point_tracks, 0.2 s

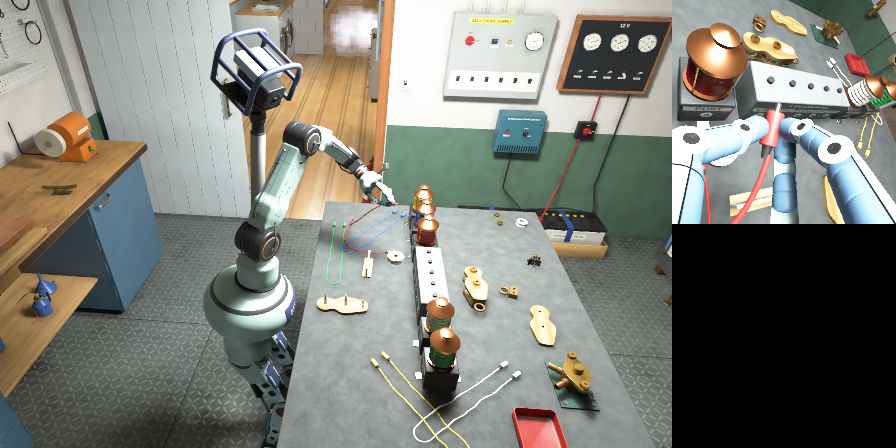R 208 -83 1765, 64 74 -18, -60 34 -73, 6, tips 0 -23 146, 8 -1 149, -1 2 147. Base. Camera 1196, 1 -82 -57
0: (367.8, 179.8, 1.787)
1: (389.5, 201.0, 1.774)
2: (386.2, 202.9, 1.755)
3: (0.000, -0.023, 0.146)
4: (0.008, -0.001, 0.149)
5: (-0.001, 0.002, 0.147)
base: (0.000, 0.000, 0.000)

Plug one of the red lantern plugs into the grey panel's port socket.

0: (368.1, 180.7, 1.720)
1: (393.4, 200.4, 1.717)
2: (387.7, 204.4, 1.681)
3: (0.000, -0.001, 0.135)
4: (-0.028, -0.016, 0.120)
5: (0.027, -0.015, 0.121)
